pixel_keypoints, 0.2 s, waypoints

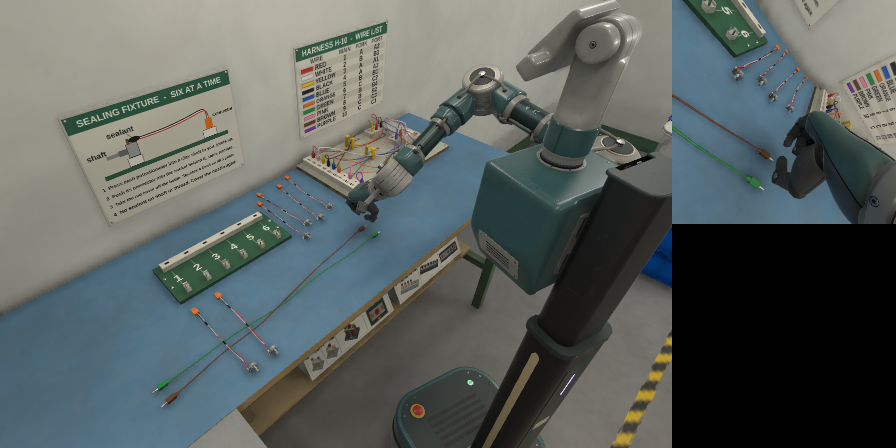R 79 -21 1194, 15 65 75, -74 -43 52, 7, tips 18 31 106, 18 63 108, 7 43 74, -10 40 66, -22 39 59. Base. Camera 1608, -1 -76 -65

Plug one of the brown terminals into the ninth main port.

R522446503531494501522486505t500499500i500500500m500500499r500500500l501501499 B500500500
